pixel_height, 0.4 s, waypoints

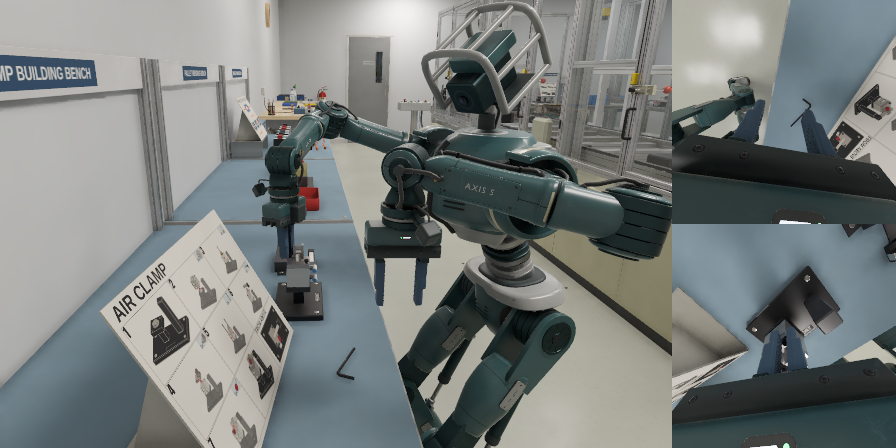R -111 388 1029, 1 100 0, 46 0 89, 9. L 101 337 693, -1 100 0, -100 -1 -5, 50. Base. Camera 517, 0 30 95, 100 0 0

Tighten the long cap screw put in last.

R286250129500506500515 L398295180 B500500500
